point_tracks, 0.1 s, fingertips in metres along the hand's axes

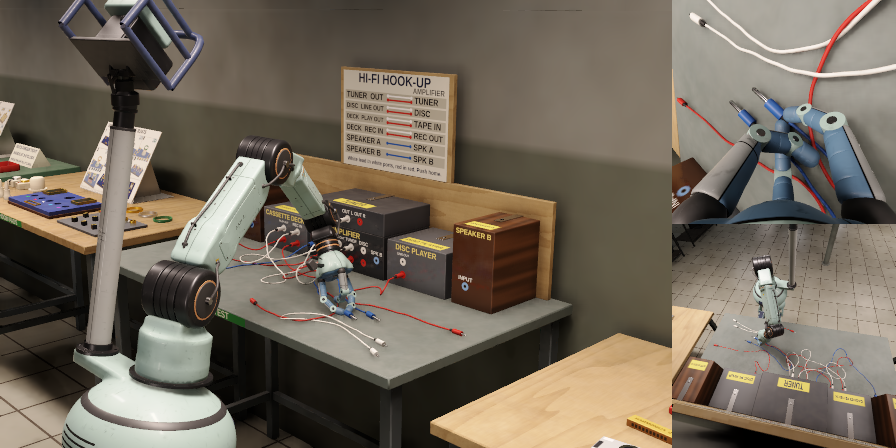R 23 213 2174, 26 92 -30, -37 38 85, 15, tips 0 28 102, 9 3 143, -9 3 143. Base. Camera 745, 0 -97 -24
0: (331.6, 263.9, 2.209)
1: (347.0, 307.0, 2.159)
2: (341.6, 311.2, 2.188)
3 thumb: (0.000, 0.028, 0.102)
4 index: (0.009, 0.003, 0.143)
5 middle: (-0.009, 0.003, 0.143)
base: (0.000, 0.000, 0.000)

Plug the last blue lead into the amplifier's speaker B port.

0: (331.6, 260.8, 2.207)
1: (345.8, 304.8, 2.163)
2: (342.8, 307.2, 2.180)
4 index: (-0.001, 0.002, 0.138)
5 middle: (0.001, 0.002, 0.138)
